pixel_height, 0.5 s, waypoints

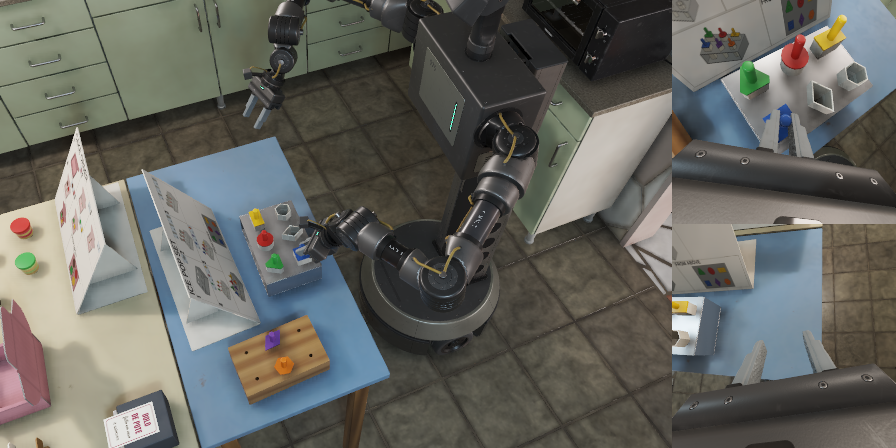R -225 1315 1309, -47 81 -35, -59 0 80, 52. L -64 1381 890, -56 80 22, 38 1 93, 13. Camera 1501, 2 82 58, 100 -2 0

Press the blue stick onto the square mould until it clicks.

R251118186500500500500 L301248120500500498493
